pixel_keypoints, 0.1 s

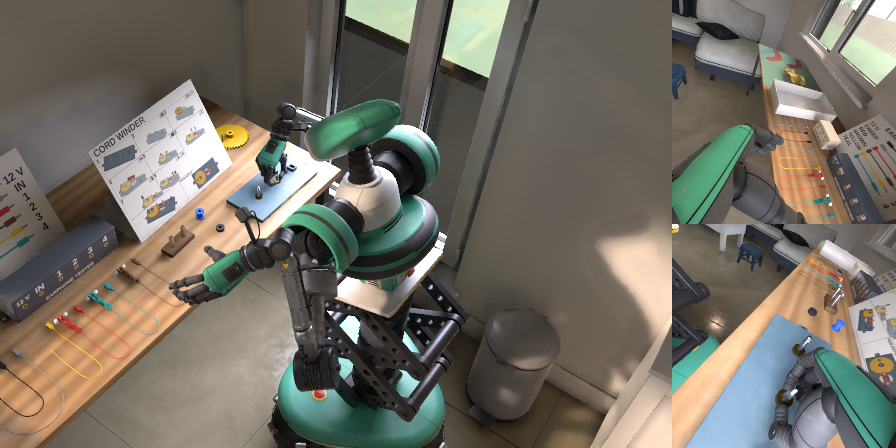R -183 -129 2335, 8 76 64, -58 56 -59, 8, tips 17 30 106, 18 62 109, 6 44 68, -10 42 60, -22 40 54. L -313 97 1633, -72 -3 69, 51 -69 51, 96, tips 15 12 123, 21 -106 124, 4 -106 125, -13 -107 122, -28 -104 102. Base. Camera 1613, 8 -69 -72

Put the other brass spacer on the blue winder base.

R435389500442434499439439501t500501499i500498500m500500500r500500500l500500500 L390571500 B500500500
